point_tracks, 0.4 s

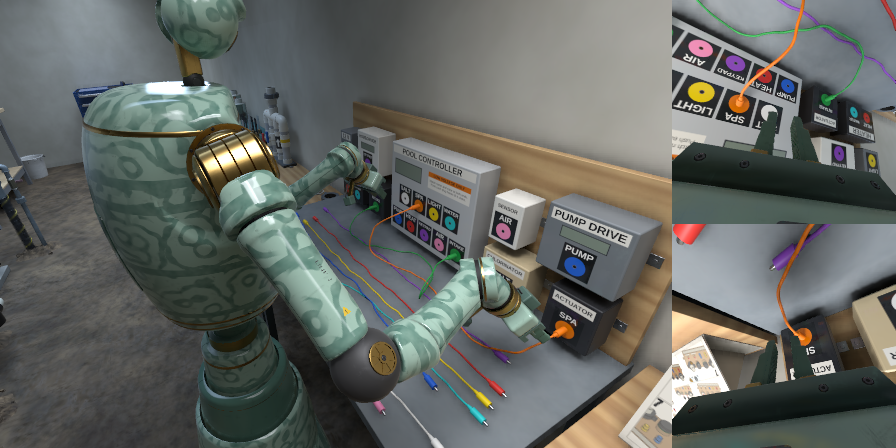R 408 217 710, 73 56 38, -10 -47 88, 20. L 131 -94 1082, 53 36 77, -71 -31 64, 21. Base. Camera 655, -6 -88 -48
0: (504.3, 302.0, 0.665)
1: (543.0, 337.7, 0.693)
2: (531.1, 323.1, 0.728)
10: (358.9, 174.4, 0.990)
11: (372.4, 190.9, 1.095)
12: (382.8, 194.3, 1.069)
base: (0.000, 0.000, 0.000)

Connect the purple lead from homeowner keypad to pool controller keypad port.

0: (487.1, 295.7, 0.680)
1: (528.4, 340.1, 0.687)
2: (522.8, 325.3, 0.721)
10: (344.4, 174.4, 1.037)
11: (350.5, 189.0, 1.152)
12: (361.9, 191.0, 1.136)
